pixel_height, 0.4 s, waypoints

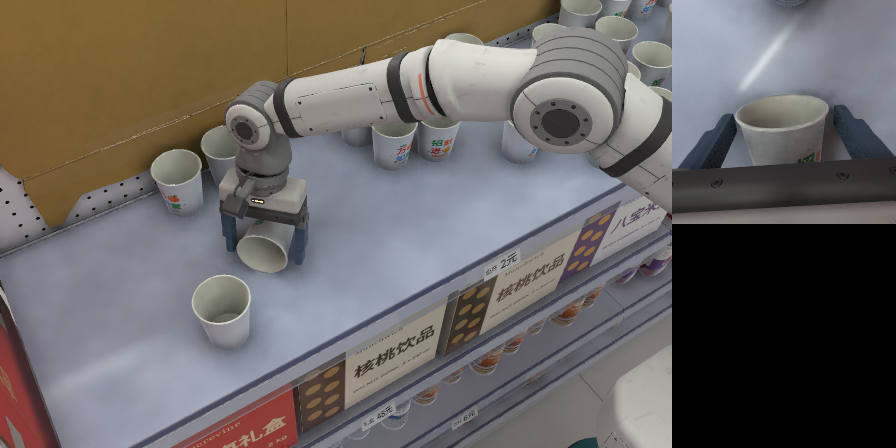R -103 801 606, -4 98 -18, -97 0 23, 92. Camera 833, 0 78 63, 100 0 0

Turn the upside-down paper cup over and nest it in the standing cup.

R262252034552500488500
